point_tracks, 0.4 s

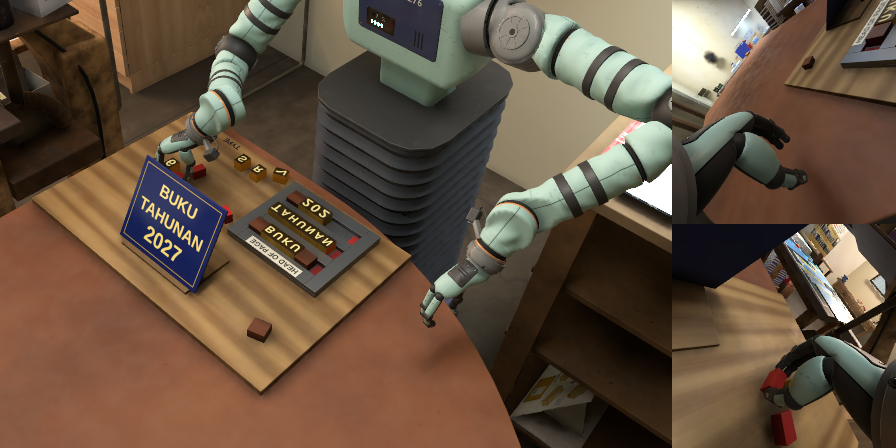R -325 -100 1445, -9 71 70, -98 -18 6, 25, tips 12 20 104, 18 58 105, 4 59 105. L 177 146 1193, -8 70 71, 82 -36 45, 42, tips 13 -12 105, 18 -67 106, 3 -67 106. Base. Camera 1771, 9 -70 -71
0: (171.4, 126.5, 1.360)
1: (186.6, 175.7, 1.443)
2: (165.0, 171.8, 1.446)
3: (0.012, 0.020, 0.104)
4: (0.018, 0.058, 0.105)
5: (0.004, 0.059, 0.105)
10: (455.0, 262.7, 1.108)
11: (454.2, 302.3, 1.207)
12: (426.3, 317.6, 1.179)
13: (0.013, -0.012, 0.105)
14: (0.018, -0.067, 0.106)
15: (0.003, -0.067, 0.106)
base: (0.000, 0.000, 0.000)

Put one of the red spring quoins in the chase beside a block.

0: (183.1, 119.9, 1.323)
1: (195.2, 169.3, 1.408)
2: (179.8, 167.7, 1.408)
3: (0.014, 0.034, 0.101)
4: (0.017, 0.048, 0.103)
5: (0.003, 0.055, 0.104)
10: (455.1, 262.7, 1.108)
11: (454.3, 302.3, 1.207)
12: (426.4, 317.7, 1.179)
14: (0.018, -0.068, 0.106)
15: (0.003, -0.067, 0.105)
